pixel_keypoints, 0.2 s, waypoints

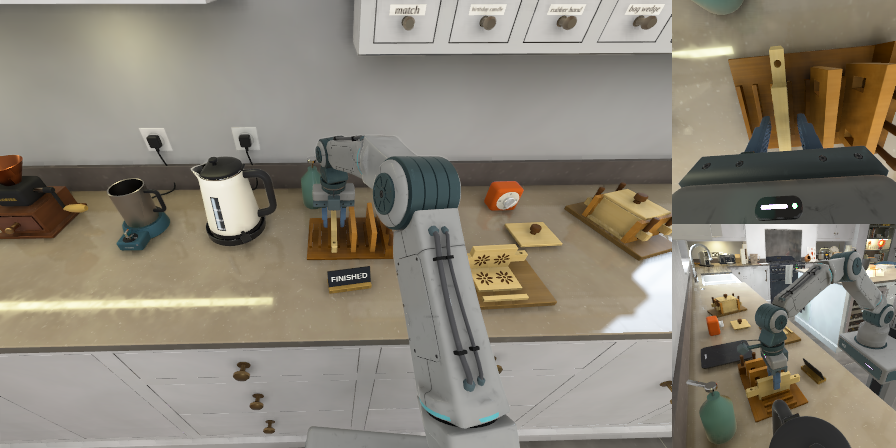R -6 -5 858, 0 76 65, 100 -2 2, 37. Base. Camera 622, 0 -76 -65

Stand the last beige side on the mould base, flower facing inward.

R497445498493496499501496498 B500500500
